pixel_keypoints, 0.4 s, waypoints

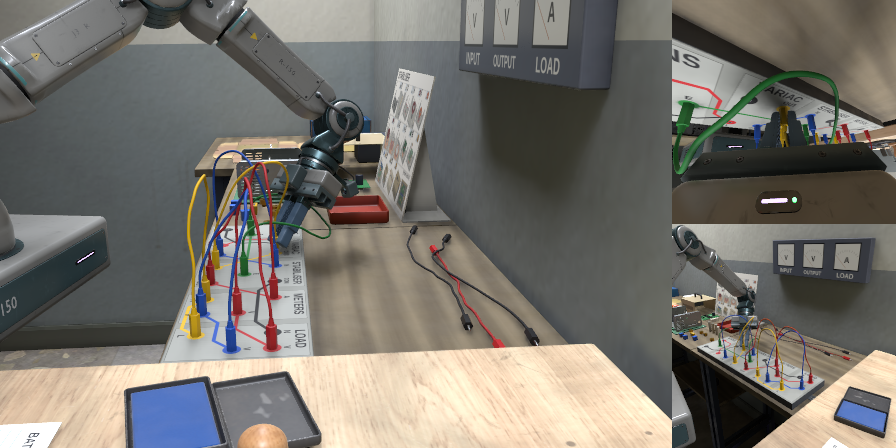R -91 22 1084, -43 87 -26, 72 15 -68, 11. Base. Camera 354, -1 -96 -26

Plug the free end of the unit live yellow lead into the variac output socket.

R475434501439528499448530505 B500500500
